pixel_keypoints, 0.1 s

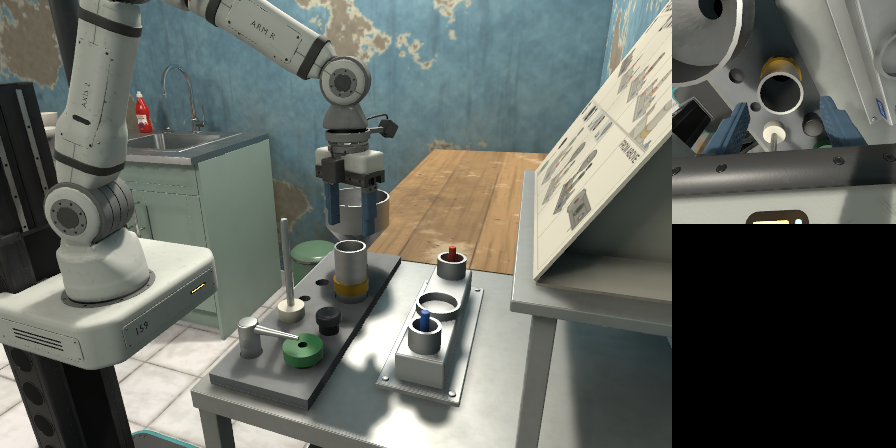R 24 -3 745, 4 94 35, 69 23 -69, 69. Camera 417, -4 -94 -35

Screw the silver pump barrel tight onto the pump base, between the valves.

R510389503495486503532504503
